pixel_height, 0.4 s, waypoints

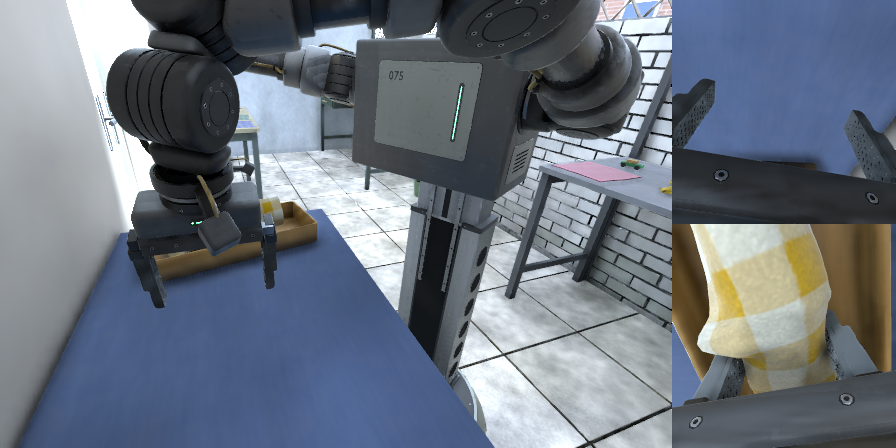R -258 378 726, 12 99 8, 50 1 -87, 59. L -135 242 315, -5 99 15, -95 0 -30, 110. Base. Camera 439, 1 45 89, 100 -2 0

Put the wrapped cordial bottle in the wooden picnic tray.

R229235031499500500490 L216284197 B500500500
